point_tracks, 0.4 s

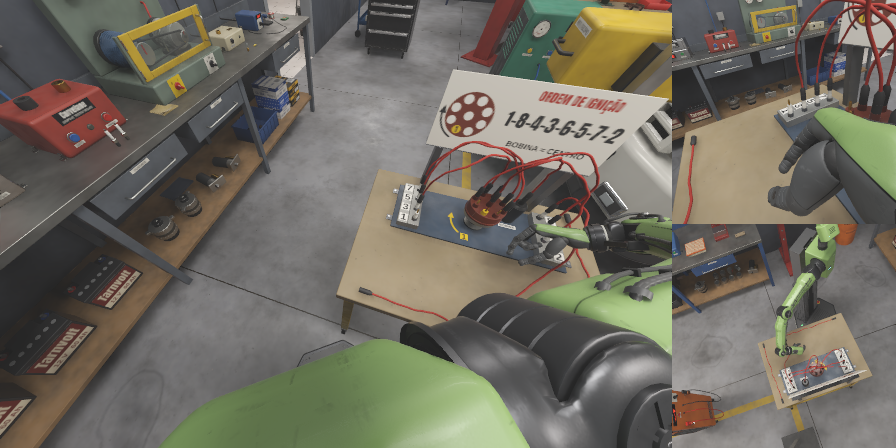R 487 86 601, -56 71 44, -50 -71 50, 9, tips 15 30 124, 15 64 126, 7 43 74, -10 40 66. Base. Head -18 56. Camera 699, 0 -56 -83
0: (561.6, 223.4, 0.548)
1: (521.8, 259.2, 0.593)
2: (511.9, 250.7, 0.608)
3: (0.015, 0.030, 0.124)
4: (0.015, 0.064, 0.126)
5: (0.007, 0.043, 0.074)
6: (-0.010, 0.040, 0.066)
base: (0.000, 0.000, 0.000)
head: (-0.315, 0.977)

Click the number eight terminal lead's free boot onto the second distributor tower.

0: (566.0, 256.8, 0.558)
1: (525.3, 285.5, 0.625)
2: (516.3, 276.4, 0.639)
3: (0.015, 0.029, 0.124)
4: (0.015, 0.064, 0.125)
5: (0.006, 0.043, 0.074)
